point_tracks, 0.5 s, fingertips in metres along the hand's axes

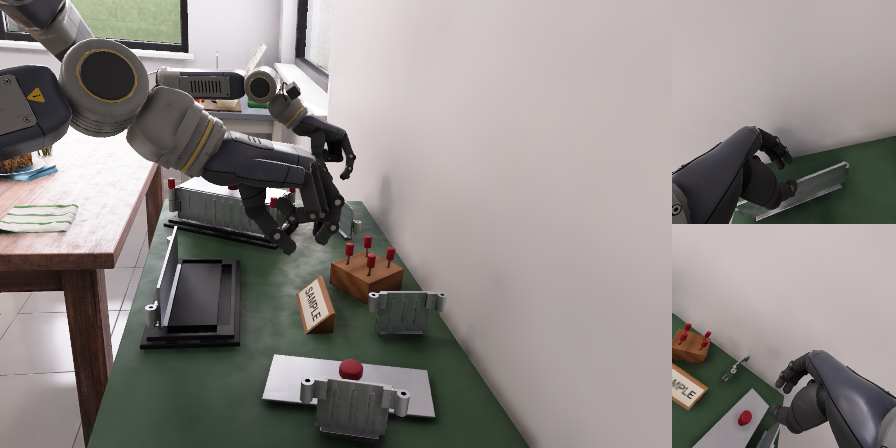R -35 13 548, 30 84 46, 92 -38 10, 21, tips 15 29 125, 23 65 126, 6 64 125, -10 40 66, -22 39 59. L 1 -104 1076, 20 98 9, -91 22 -34, 20, tips 15 -29 124, 24 -65 126, 6 -65 125, -10 -41 66, -22 -39 60. Base. Camera 426, 8 -92 -38
0: (261.8, 131.8, 0.493)
1: (284.6, 241.9, 0.546)
2: (319.6, 227.5, 0.550)
3 thumb: (0.015, 0.029, 0.125)
4 index: (0.023, 0.065, 0.126)
5 middle: (0.006, 0.064, 0.125)
6 ring: (-0.010, 0.040, 0.066)
7 little: (-0.022, 0.039, 0.059)
10: (324.2, 116.9, 1.065)
11: (326.8, 175.3, 1.069)
12: (344.3, 171.8, 1.083)
13 thumb: (0.015, -0.029, 0.124)
14 index: (0.024, -0.065, 0.126)
15 middle: (0.006, -0.065, 0.125)
16 ring: (-0.010, -0.041, 0.066)
17 little: (-0.022, -0.039, 0.060)
base: (0.000, 0.000, 0.000)

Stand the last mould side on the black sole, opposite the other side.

0: (261.8, 131.8, 0.493)
1: (284.6, 241.8, 0.546)
2: (319.6, 227.5, 0.550)
3 thumb: (0.015, 0.028, 0.125)
5 middle: (0.006, 0.064, 0.126)
7 little: (-0.021, 0.039, 0.059)
10: (323.3, 122.1, 1.070)
11: (326.0, 180.2, 1.074)
12: (343.1, 176.7, 1.088)
14 index: (0.024, -0.065, 0.125)
15 middle: (0.006, -0.064, 0.125)
16 ring: (-0.010, -0.040, 0.066)
17 little: (-0.021, -0.039, 0.059)
